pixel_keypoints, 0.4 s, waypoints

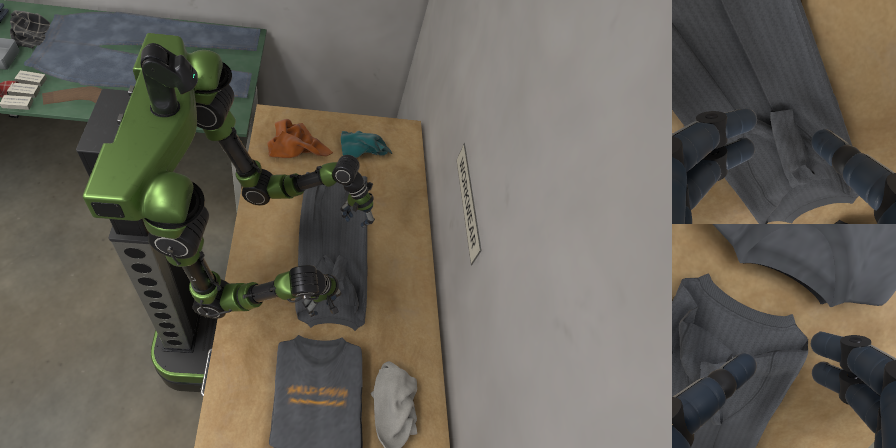R -45 255 1548, -9 57 82, -87 36 -35, 37, tips 0 -28 145, 12 27 147, -12 26 147. L 72 -14 1752, -9 56 82, 85 48 -23, 38, tips 0 28 145, 12 -27 146, -12 -27 147. Base. Camera 2432, 10 -56 -82

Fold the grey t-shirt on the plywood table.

R479584535484599536470620529t500500501i500500500m500500500 L529531469530569467517549474t500500500i500500500m500500500 B500500500
